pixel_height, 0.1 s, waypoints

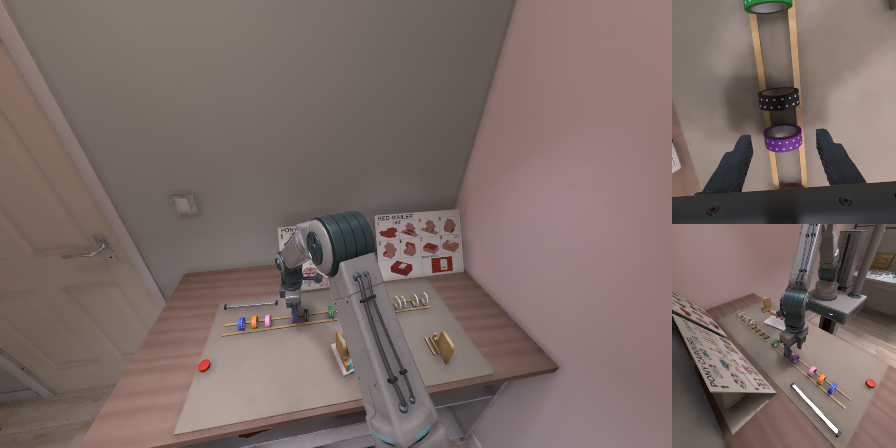R -143 664 543, 0 100 0, 15 0 -99, 59. Base. Camera 739, 0 50 87, 100 0 0

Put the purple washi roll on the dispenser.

R294315037499499499500 B500500500
